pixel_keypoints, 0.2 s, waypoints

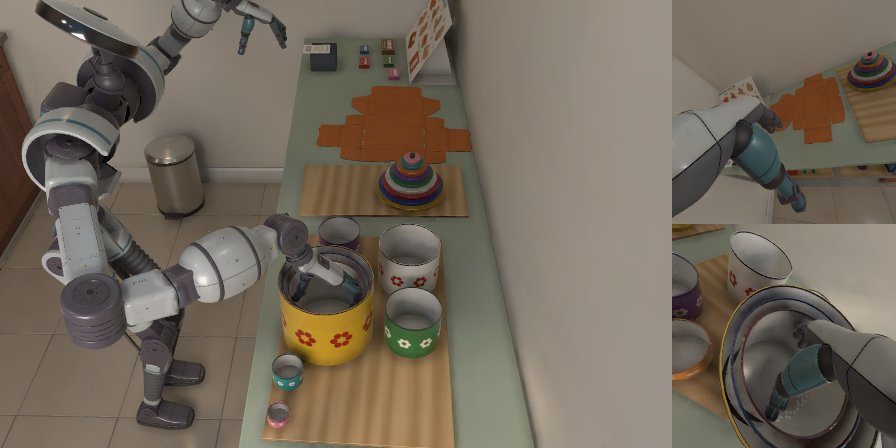R -46 192 1676, -19 75 63, 98 15 12, 119, tips 23 3 153, 29 159 131, 6 148 140. L -247 -595 2203, 2 75 66, -95 23 -23, 119, tips 21 14 152, 30 -130 154, 6 -130 154. Base. Camera 1373, -2 -75 -66

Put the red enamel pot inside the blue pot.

R491560499455604499509616499t497474495i501497504m498507499 L422183500
